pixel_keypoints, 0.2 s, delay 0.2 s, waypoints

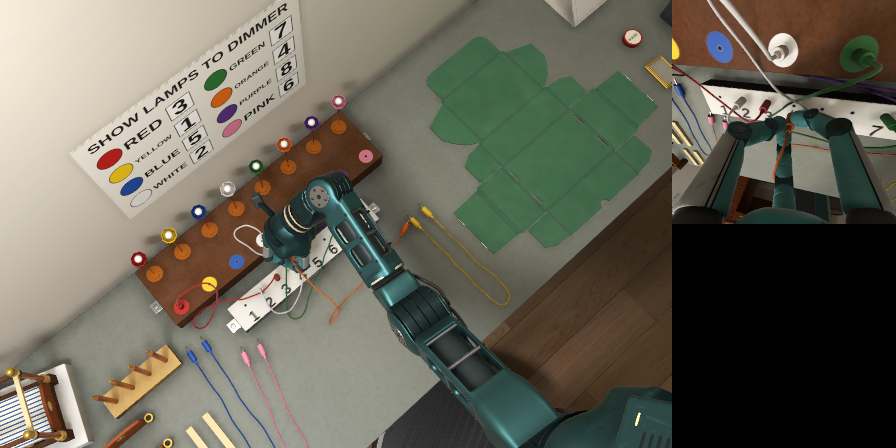R -92 74 1393, -5 50 86, 97 -17 16, 4, tips 0 -5 151, 16 9 152, -6 4 152. Base. Camera 2211, 0 -30 -96

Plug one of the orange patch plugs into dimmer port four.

R455514508445560507465554509t500521486i471483479m528484477 B500500500
